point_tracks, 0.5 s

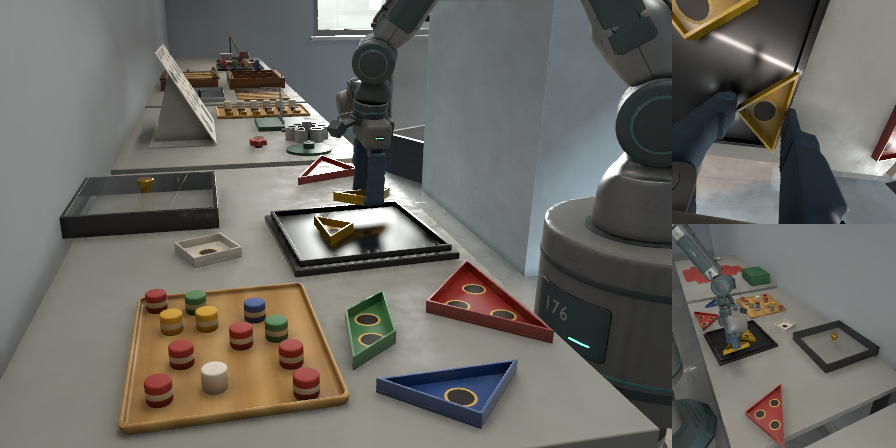R 51 -73 1210, -7 86 51, -29 -51 81, 57. Base. Camera 394, 0 -94 -33
0: (367.2, 126.9, 1.149)
1: (367.9, 194.6, 1.179)
2: (355.1, 176.4, 1.241)
base: (0.000, 0.000, 0.000)

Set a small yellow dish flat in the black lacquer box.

0: (370.6, 121.9, 1.148)
1: (371.0, 189.3, 1.179)
2: (359.7, 172.2, 1.239)
